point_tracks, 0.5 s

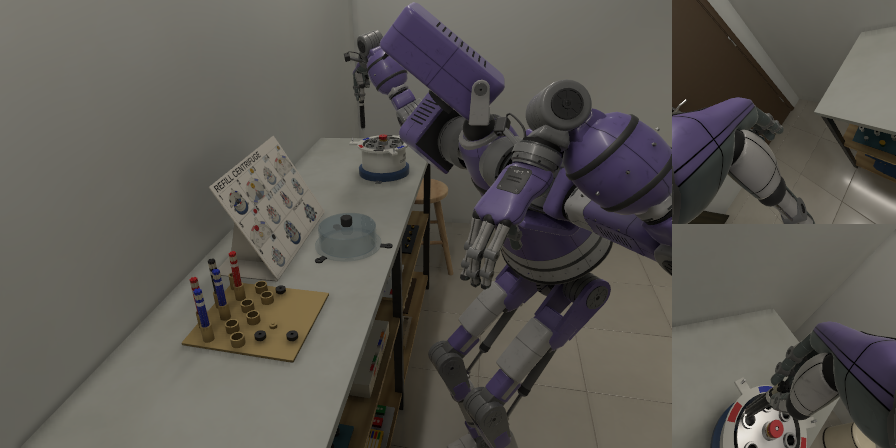R 90 -456 1823, 7 89 45, -21 -42 88, 9, tips 15 33 124, 24 56 125, 6 58 125, -10 43 56. L 228 49 733, 7 89 45, 75 -35 56, 96, tips 15 12 123, 21 -106 124, 4 -106 125, -13 -107 122. Base. Camera 731, -7 -89 -45
0: (358.3, 61.5, 1.769)
1: (361.2, 96.9, 1.810)
2: (359.1, 95.2, 1.835)
3: (0.015, 0.033, 0.124)
4: (0.024, 0.056, 0.125)
5: (0.006, 0.058, 0.125)
6: (-0.010, 0.043, 0.056)
10: (499.0, 179.8, 0.678)
11: (515.0, 241.9, 0.765)
12: (468.8, 272.9, 0.700)
13: (0.015, 0.012, 0.123)
14: (0.021, -0.106, 0.124)
15: (0.004, -0.106, 0.125)
16: (-0.013, -0.107, 0.122)
base: (0.000, 0.000, 0.000)

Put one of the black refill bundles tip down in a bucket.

0: (380.3, 65.1, 1.846)
1: (381.7, 98.7, 1.891)
2: (381.2, 97.5, 1.909)
3: (0.017, 0.050, 0.119)
4: (0.022, 0.047, 0.122)
5: (0.005, 0.051, 0.122)
10: (499.0, 179.6, 0.678)
11: (515.1, 241.7, 0.765)
12: (468.8, 272.8, 0.700)
